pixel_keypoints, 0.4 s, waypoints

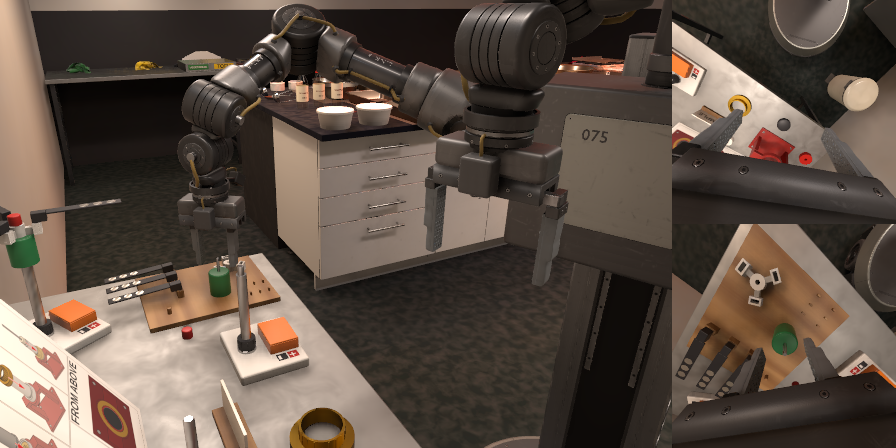R -224 65 981, 0 92 39, 98 7 -17, 54. L 156 32 548, 0 92 39, 76 25 -60, 110. Base. Camera 522, 0 -92 -39

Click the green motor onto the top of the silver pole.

R378499519366581518402587518 L659377500 B500500500
